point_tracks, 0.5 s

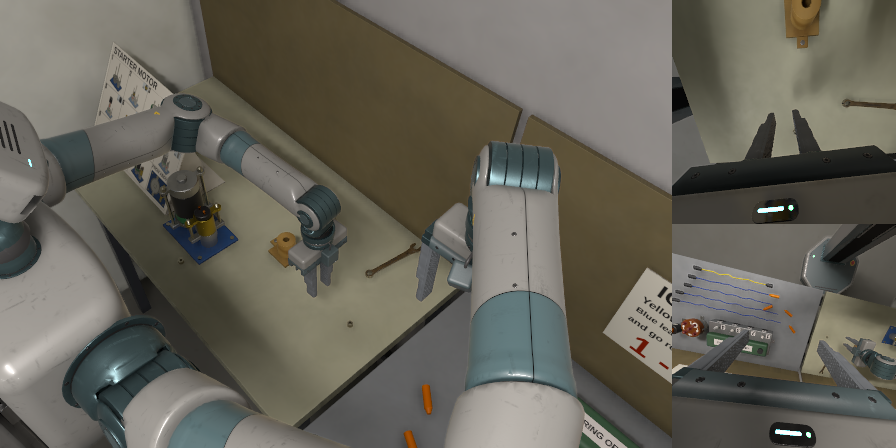R 170 126 770, -1 65 76, -72 -53 45, 128. L -39 137 1331, -1 65 76, 69 -54 48, 32. Base. Camera 1202, 1 -65 -76
0: (484.4, 265.0, 0.679)
1: (514.6, 356.1, 0.737)
2: (421.3, 287.1, 0.803)
10: (317.3, 251.4, 1.240)
11: (325.8, 277.4, 1.344)
12: (309.5, 291.0, 1.319)
base: (0.000, 0.000, 0.000)

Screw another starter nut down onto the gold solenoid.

0: (484.6, 265.2, 0.679)
1: (514.7, 356.2, 0.737)
2: (421.4, 287.2, 0.803)
10: (348.5, 277.7, 1.246)
11: (353.5, 300.7, 1.351)
12: (340.8, 316.8, 1.323)
